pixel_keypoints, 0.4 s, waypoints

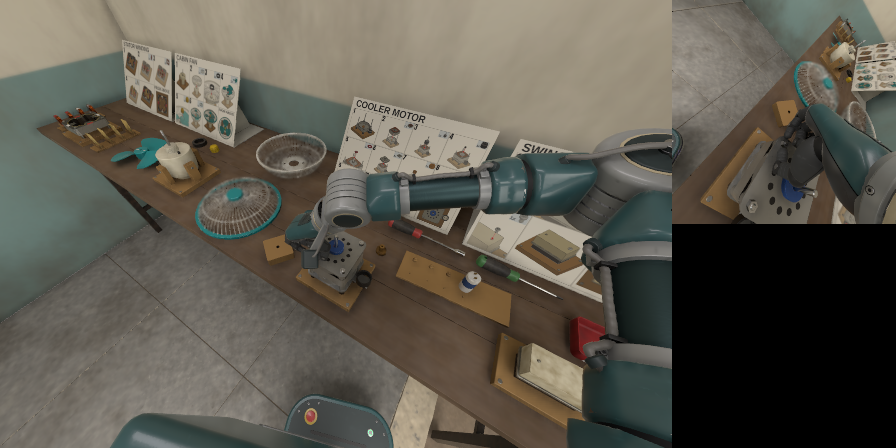R -55 70 531, 13 63 77, -90 -25 36, 7, tips 17 32 106, 18 64 107, 6 43 73, -10 39 63, -21 39 57. Base. Camera 563, 0 -65 -76

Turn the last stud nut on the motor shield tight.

R460493501478542512470545491t500500500i500500501m500500501r500501503l500500502 B500500500
